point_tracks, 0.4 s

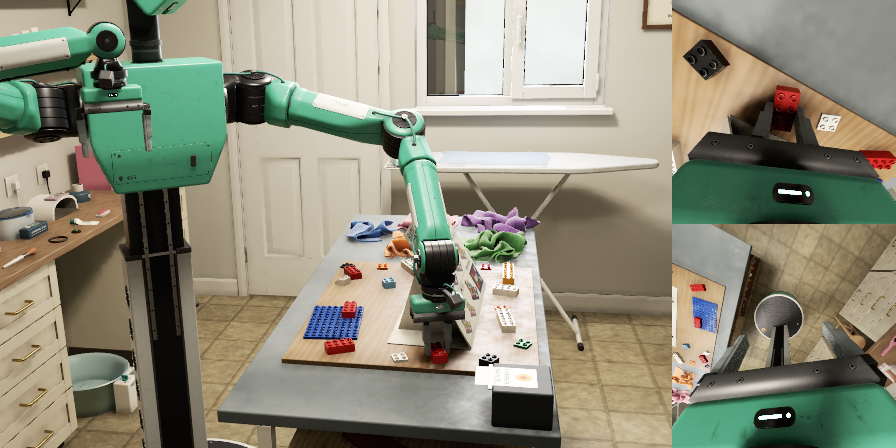R -435 -151 1538, 3 96 27, -92 13 -36, 110. L 220 271 1686, 3 96 27, -99 6 -10, 31. Base. Camera 1604, -3 -96 -27
0: (109.6, 85.9, 1.505)
1: (149.2, 143.8, 1.562)
2: (82.2, 150.1, 1.514)
10: (436.2, 295.9, 1.654)
11: (424.5, 348.4, 1.684)
12: (447.3, 346.7, 1.688)
base: (0.000, 0.000, 0.000)

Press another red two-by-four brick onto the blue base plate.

0: (109.4, 85.8, 1.506)
1: (149.2, 143.7, 1.562)
2: (82.1, 150.1, 1.515)
10: (433.4, 286.0, 1.647)
11: (424.0, 338.7, 1.678)
12: (442.4, 337.3, 1.682)
